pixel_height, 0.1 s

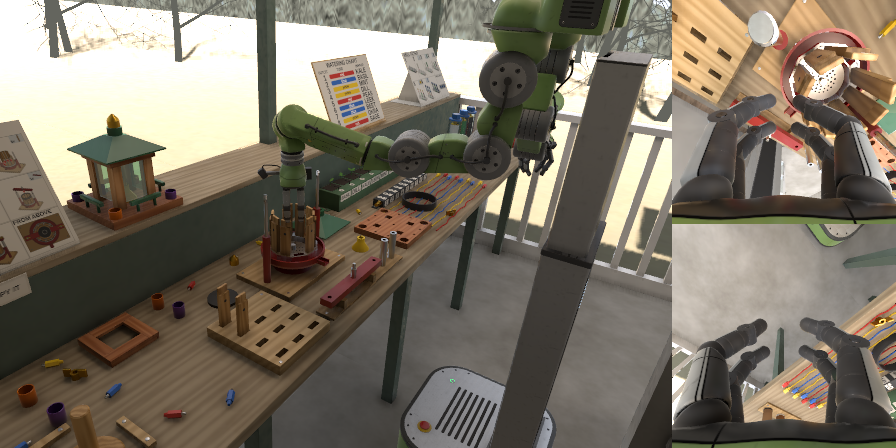R 770 584 1700, 0 100 0, -98 0 -18, 35, tips 18 -26 147, 18 26 147, -18 26 147, -18 -26 147. L -88 559 1175, 4 100 -1, -8 1 100, 17, tips 18 17 146, 18 -17 147, -18 -17 146, -18 17 146. Base. Camera 785, 2 44 90, 100 -5 0

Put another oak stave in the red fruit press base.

R532170202500500500501t500499500i500500500m500500500r500499500 L295220223501461496501t500499500i500500500m500500500r500500500 B500500500
